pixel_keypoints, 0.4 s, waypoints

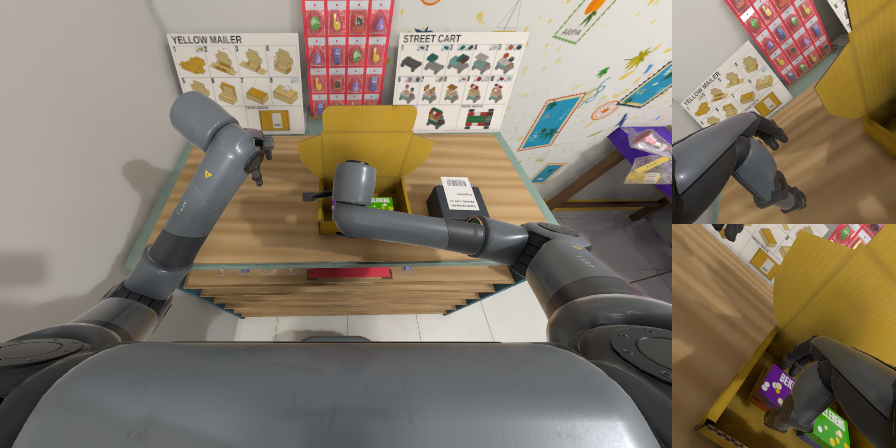R 18 -59 623, 2 53 85, -1 -85 53, 61, tips 16 8 124, 27 85 125, 6 86 125, -16 86 121. L -189 -144 569, 1 53 85, 2 85 -53, 73, tips 16 -2 124, 28 -91 125, 6 -91 125, -17 -91 121. Base. Head 0 58. Camera 551, 0 -53 -85

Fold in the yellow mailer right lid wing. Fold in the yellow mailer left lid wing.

R522382379520462392518422407t501494500i501506500m500506500r499506500 L409351500422436496428394503t500500500i500500500m500500500r500500500 B500500500
